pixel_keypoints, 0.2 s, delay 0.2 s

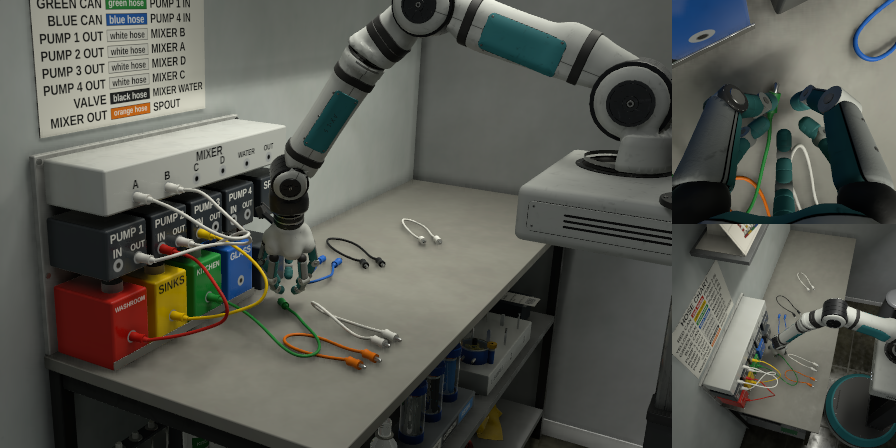R -98 117 1606, -4 81 58, 96 20 -21, 33, tips 0 -25 146, 23 -8 147, 15 20 147, -14 20 147, -23 -8 147. Base. Camera 641, 3 -96 -29

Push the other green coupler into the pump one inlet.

R462509494449578491471584494t500500500i500500500m500500500r500500500l500500500 B500500500
